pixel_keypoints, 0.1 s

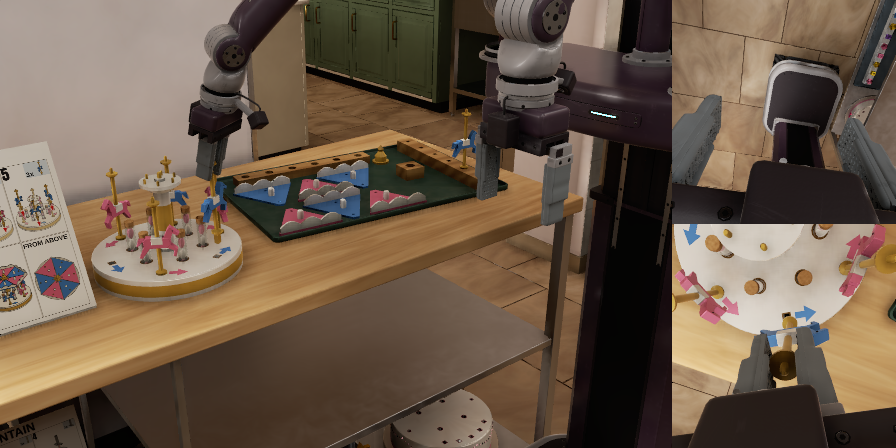R -224 -97 1384, -21 85 48, 41 -37 83, 21. L 223 -29 958, 3 92 40, -58 -31 75, 94. Base. Camera 1466, -2 -92 -40

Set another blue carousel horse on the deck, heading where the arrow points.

R382326498367424501376416495 L688320501 B500500500
